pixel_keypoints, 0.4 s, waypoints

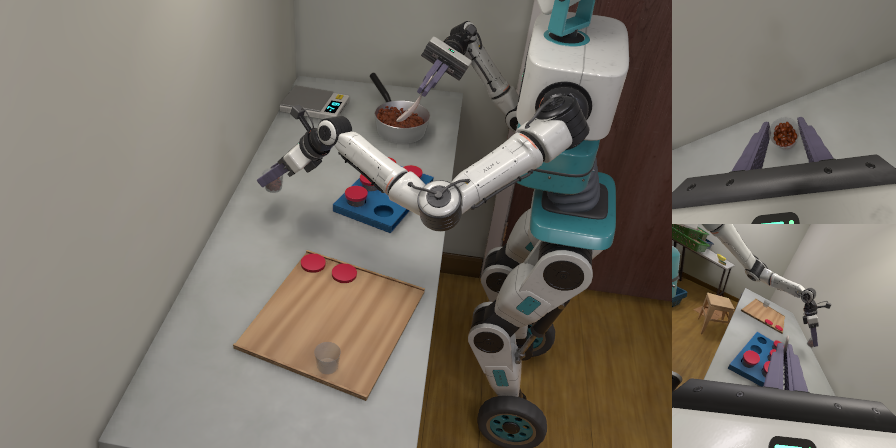R 236 -360 1825, -50 71 -50, -83 -56 5, 3. L -164 -122 1698, -63 33 71, 48 -55 68, 51. Base. Camera 1091, 1 -78 -63

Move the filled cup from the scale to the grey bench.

R605259500589301500584296500 L462397501440416499427434502 B500500593
